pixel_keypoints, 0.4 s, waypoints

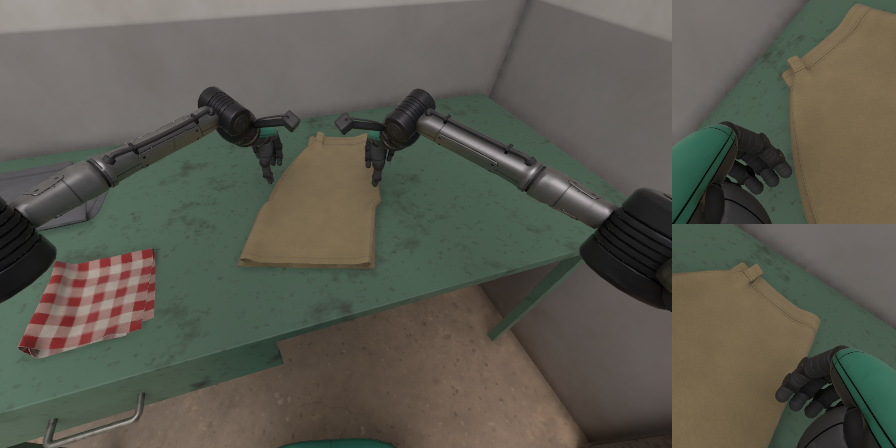R 85 -121 675, -5 66 75, -6 -75 66, 50, tips 15 14 124, 21 79 125, 4 79 125, -13 80 122, -27 82 109. L -146 -128 682, 4 67 75, -10 74 -66, 50, tips 15 -15 124, 21 -79 125, 4 -79 125, -13 -80 122, -28 -82 109. Base. Head -3 42. Camera 1311, 1 -67 -75

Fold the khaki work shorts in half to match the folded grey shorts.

R539386594534463582531433583t500500500m500500500r500501500l500500500 L436387584443463572449432574t500500500i500500500m500500500r500500500 B500500500 E501499
